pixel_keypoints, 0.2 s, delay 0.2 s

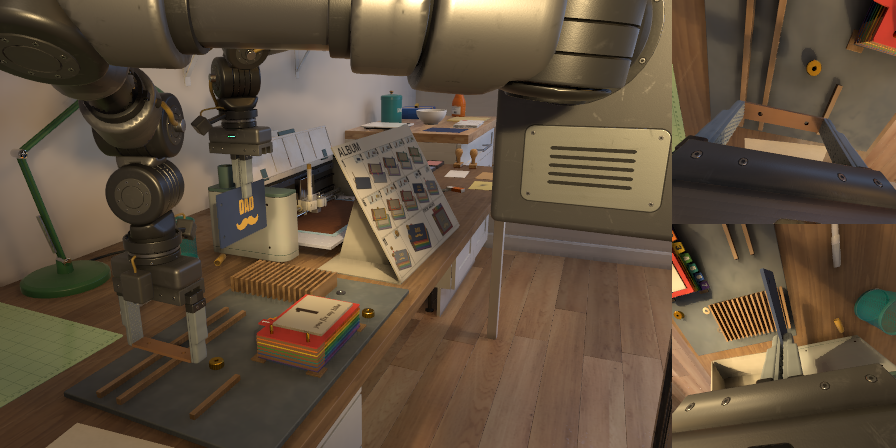R -174 -62 1005, 2 96 29, -90 -11 42, 2. L -226 157 703, 2 96 29, 90 11 -42, 99. Base. Camera 422, -2 -96 -29

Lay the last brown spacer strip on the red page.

R420334475437431460429433459 L390521531429657533365634525 B500500500
